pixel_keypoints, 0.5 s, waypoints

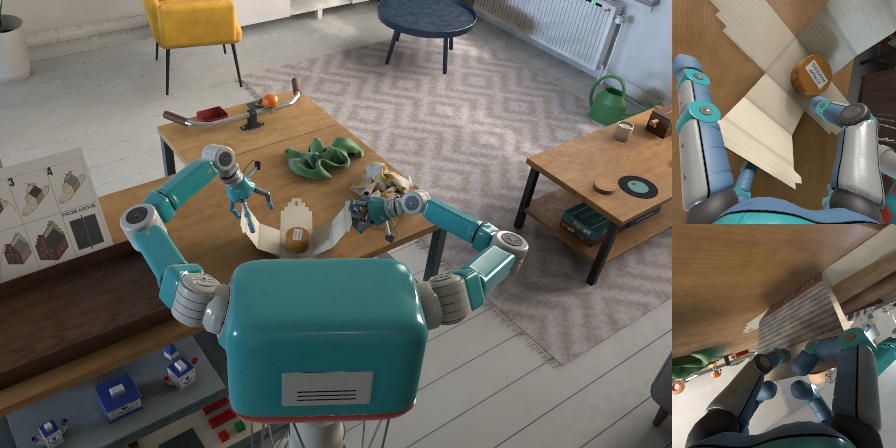R 43 -22 1973, -85 19 48, -50 -54 -68, 5, tips 0 1 123, 19 0 91, 0 19 91, -20 0 91. L -233 -37 1942, 41 68 61, 91 -34 -24, 79, tips 0 45 123, 95 0 110, 0 -48 124, -95 0 109. Base. Camera 1348, 6 -77 -64

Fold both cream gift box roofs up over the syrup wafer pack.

R538475502501486495499483497t500501500i501500500m500500500r500500500 L413428489449460491422478492t500501500i502500499m500502499r499500499 B500500500
